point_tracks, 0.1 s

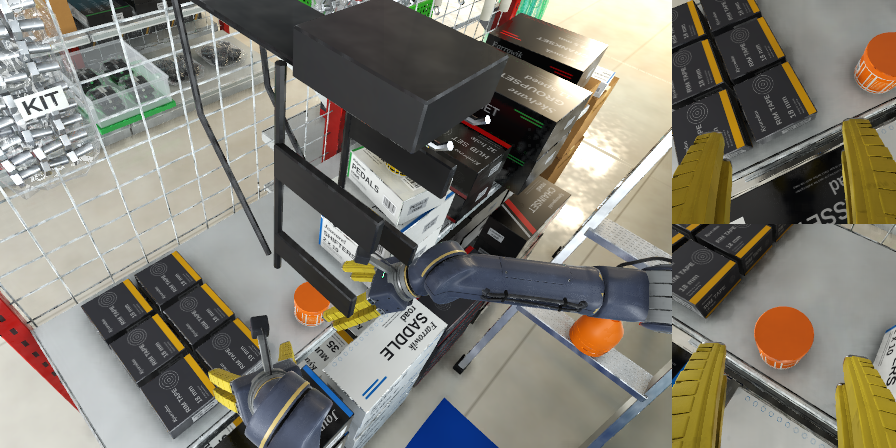R 8 141 863, -73 26 63, 32 -69 65, 95. L -138 241 731, -36 6 93, 90 -26 36, 96. Camera 836, 9 -66 -75
0: (387.9, 283.8, 0.787)
1: (329.5, 318.6, 0.826)
2: (347.6, 271.9, 0.900)
10: (267.6, 388.3, 0.619)
11: (284.8, 354.7, 0.751)
12: (218.0, 380.6, 0.710)

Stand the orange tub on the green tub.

0: (384.3, 284.0, 0.791)
1: (326.4, 318.5, 0.830)
2: (344.7, 272.2, 0.904)
10: (267.7, 388.3, 0.618)
11: (284.8, 354.7, 0.751)
12: (218.1, 380.5, 0.710)
